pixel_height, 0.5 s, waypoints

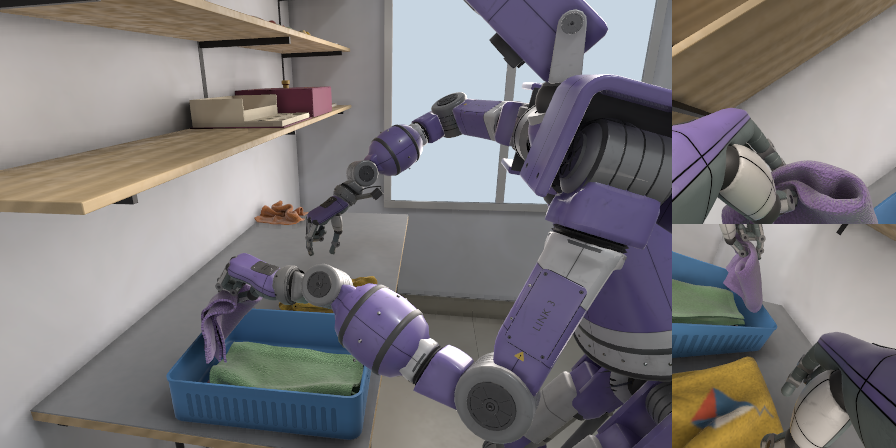R -49 411 1022, -12 99 -7, -87 -14 -47, 28, tips 15 17 124, 15 76 125, 6 44 74, -10 40 66. L -217 375 726, -68 68 27, 63 73 -25, 0, tips 14 -37 123, 17 -57 125, 6 -45 63, -10 -43 56. Base. Camera 569, -1 32 95, 100 3 0

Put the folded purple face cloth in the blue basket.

R321249158500500500501t500500500i500501500m500500500 L227306166498500496500t504482493i503519492m500500501r500500500 B500500500
